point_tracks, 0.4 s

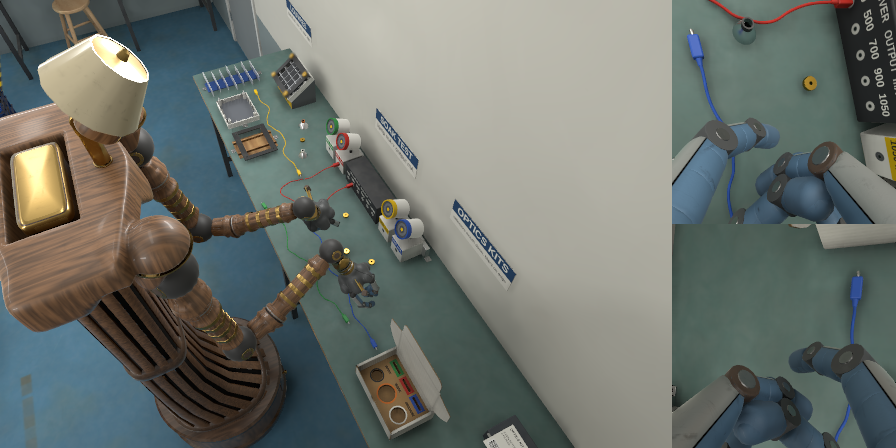R 134 267 1745, 53 63 57, -79 11 60, 0, tips 0 19 148, 20 0 179, 0 -24 109, -20 0 179. L -35 -17 1958, 27 14 95, 40 -92 2, 0, tips 0 -19 149, 20 0 179, 0 24 109, -20 0 179. Base. Camera 1688, -2 -59 -80
0: (355.2, 277.8, 1.676)
1: (374.1, 296.5, 1.739)
2: (369.5, 296.6, 1.751)
3: (0.000, 0.019, 0.148)
4: (0.020, 0.000, 0.179)
5: (0.000, -0.024, 0.109)
6: (-0.020, 0.000, 0.179)
10: (317.4, 214.3, 1.844)
11: (327.5, 216.6, 1.959)
12: (325.5, 221.1, 1.958)
13: (0.000, -0.019, 0.149)
14: (0.020, 0.000, 0.179)
15: (0.000, 0.024, 0.109)
16: (-0.020, 0.000, 0.179)
base: (0.000, 0.000, 0.000)

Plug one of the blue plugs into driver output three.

0: (352.5, 283.1, 1.673)
1: (370.0, 306.3, 1.722)
2: (366.0, 305.5, 1.736)
3: (0.000, 0.024, 0.144)
5: (0.000, -0.026, 0.113)
10: (311.9, 213.2, 1.858)
11: (317.1, 212.9, 1.977)
12: (316.3, 217.7, 1.977)
13: (0.000, -0.024, 0.144)
14: (0.019, 0.000, 0.178)
15: (0.000, 0.026, 0.113)
